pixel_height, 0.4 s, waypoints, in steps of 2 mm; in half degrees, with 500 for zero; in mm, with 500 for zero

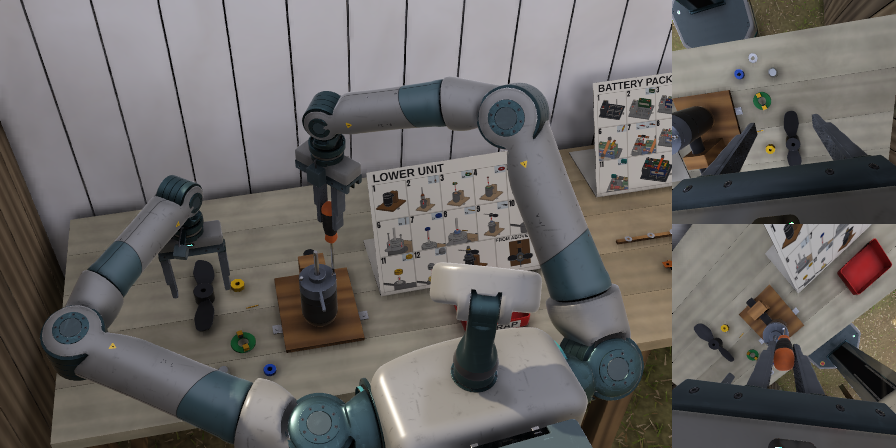R -47 1116 1150, 0 100 0, 77 0 -64, 29. L -327 1259 1100, 0 100 0, -98 0 -18, 99. Camera 2287, -2 70 71, 100 3 0

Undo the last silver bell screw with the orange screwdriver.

R329221582500508500471 L200286514
